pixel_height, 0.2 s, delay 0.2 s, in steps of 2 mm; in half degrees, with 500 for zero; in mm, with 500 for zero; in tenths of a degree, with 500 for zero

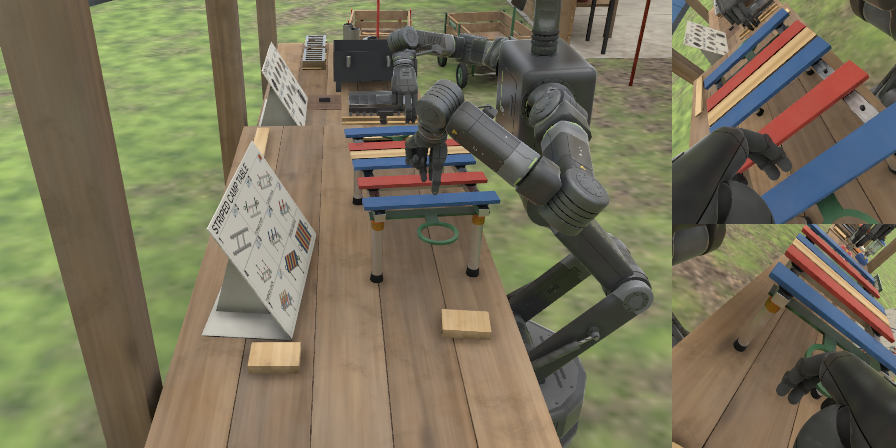R 209 735 1894, 0 100 -2, 1 -2 -100, 58, tips 15 10 124, 24 83 125, 6 84 126, -10 40 66, -22 39 59. L 195 648 1279, 0 99 -10, 8 -10 -99, 58, tips 15 -10 124, 24 -83 125, 6 -84 125, -10 -40 66, -22 -39 60. Base. Camera 1717, -1 51 86, 100 1 0

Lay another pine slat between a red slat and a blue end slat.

R407141438499501500501t500500500i500500500m500500500r500500500l500500500 L430181534500500500501t500500500i500500500m500500500r500500500l500500500 B500500500
